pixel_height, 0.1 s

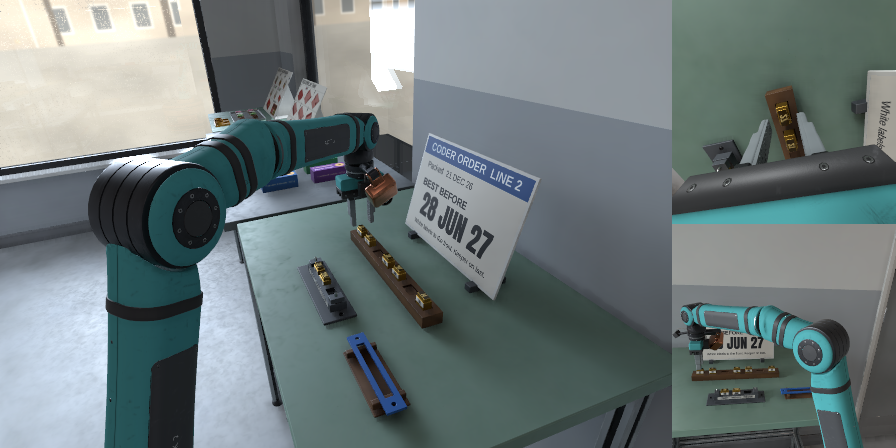R 34 453 910, 1 100 0, 95 0 31, 36. Camera 524, -3 45 89, 100 7 0

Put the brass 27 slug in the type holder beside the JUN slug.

R361220066500499500500
